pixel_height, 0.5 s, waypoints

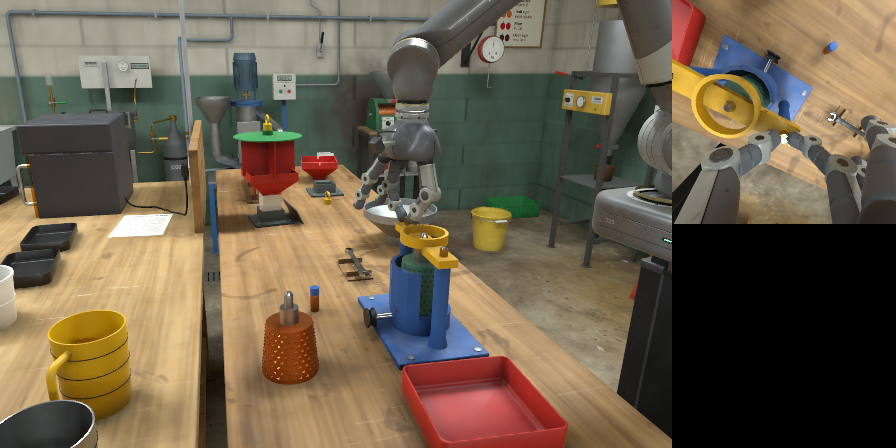R 137 284 967, 0 100 0, -63 0 77, 7, tips 0 -16 176, 30 106 171, 0 14 178, -30 106 171. Camera 486, 0 30 95, 100 0 0

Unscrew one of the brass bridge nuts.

R406211202500382500493t500512495i500489506m500483493r500492505
